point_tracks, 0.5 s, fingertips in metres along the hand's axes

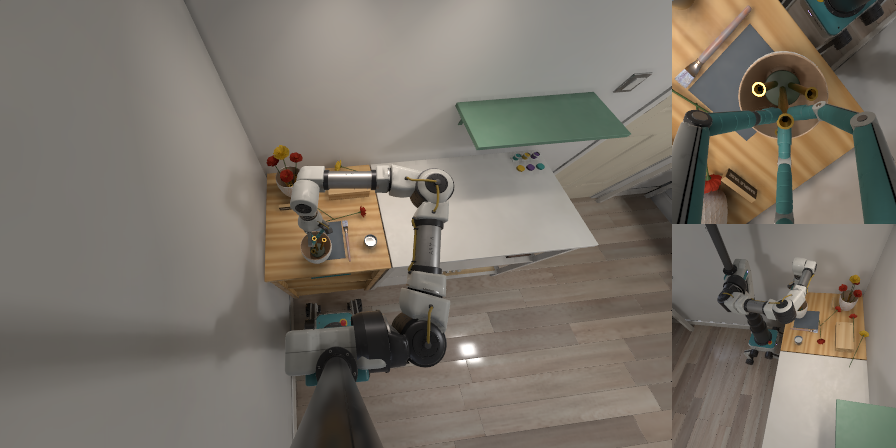R -87 59 902, 1 46 89, -91 37 -18, 5, tips 0 -9 197, 9 5 198, -7 5 197. Base. Camera 1853, 0 -42 -91
0: (310.3, 224.2, 0.796)
1: (316.4, 236.5, 0.905)
2: (310.6, 238.9, 0.900)
3 thumb: (0.000, -0.009, 0.197)
4 index: (0.009, 0.005, 0.198)
5 middle: (-0.007, 0.005, 0.197)
base: (0.000, 0.000, 0.000)

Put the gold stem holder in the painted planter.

0: (311.8, 230.2, 0.845)
1: (317.8, 241.0, 0.954)
2: (311.5, 243.6, 0.949)
3 thumb: (0.001, 0.002, 0.193)
4 index: (-0.015, -0.006, 0.186)
5 middle: (0.015, -0.002, 0.188)
